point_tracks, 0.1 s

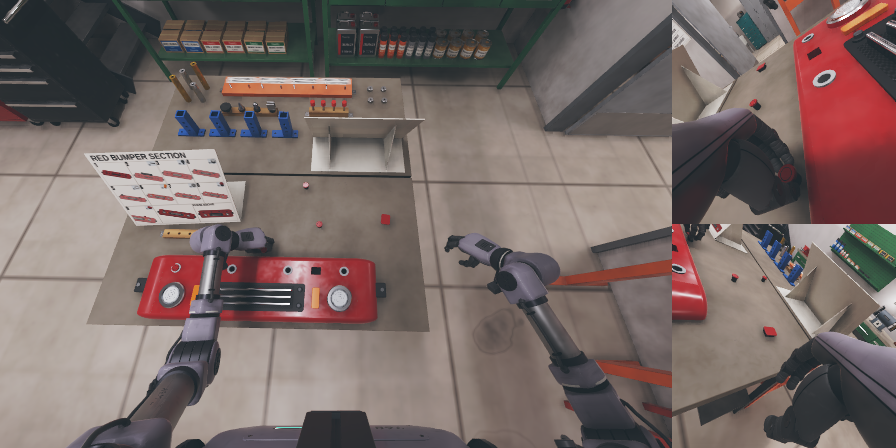R 391 102 747, -1 34 94, -57 -77 27, 40, tips 15 19 124, 23 74 126, 5 75 125, -11 40 66, -27 38 59. L -276 97 870, 3 35 94, -94 31 -9, 19, tips 15 -30 125, 22 -64 126, 5 -64 125, -11 -40 61, -27 -38 56. Base. Head 0 69. Camera 875, 0 -36 -93
0: (476.8, 245.2, 0.634)
1: (461.7, 261.9, 0.739)
2: (448.5, 246.9, 0.755)
3: (0.015, 0.019, 0.124)
4: (0.023, 0.074, 0.126)
5: (0.005, 0.075, 0.125)
6: (-0.011, 0.040, 0.066)
7: (-0.027, 0.038, 0.059)
10: (250.6, 239.5, 0.758)
11: (257.3, 250.2, 0.868)
12: (267.4, 246.8, 0.872)
13: (0.015, -0.030, 0.125)
14: (0.022, -0.064, 0.126)
15: (0.005, -0.064, 0.125)
16: (-0.011, -0.040, 0.061)
17: (-0.027, -0.038, 0.056)
base: (0.000, 0.000, 0.000)
head: (-0.001, 1.201)

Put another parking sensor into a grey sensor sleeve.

0: (476.7, 245.2, 0.634)
1: (461.6, 261.9, 0.739)
2: (448.4, 246.9, 0.755)
7: (-0.027, 0.038, 0.060)
10: (249.1, 238.3, 0.744)
11: (258.0, 248.6, 0.856)
12: (264.4, 246.5, 0.858)
13: (0.015, -0.035, 0.123)
14: (0.022, -0.061, 0.125)
15: (0.005, -0.063, 0.125)
16: (-0.011, -0.041, 0.060)
17: (-0.027, -0.039, 0.055)
